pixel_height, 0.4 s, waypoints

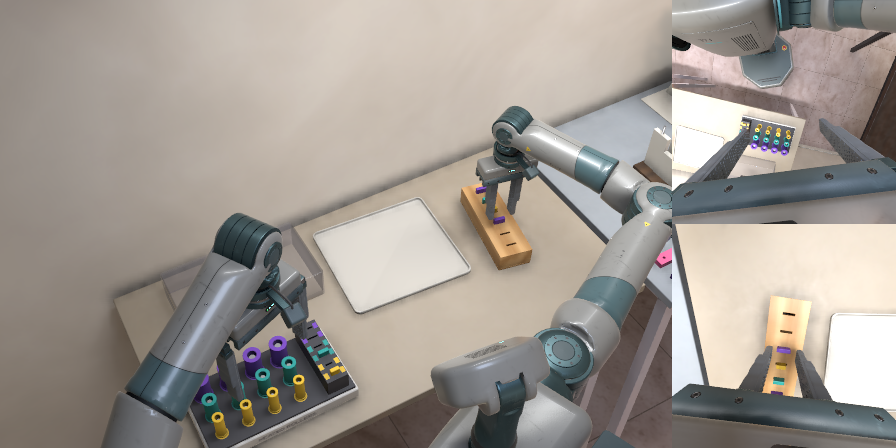R 329 1459 1370, 0 100 0, -96 0 -28, 43. L -143 1062 705, 0 100 0, -65 0 -76, 128. Base. Camera 1550, -3 74 68, 100 4 0

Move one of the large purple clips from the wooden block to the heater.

R498218061 L268359488 B500500500
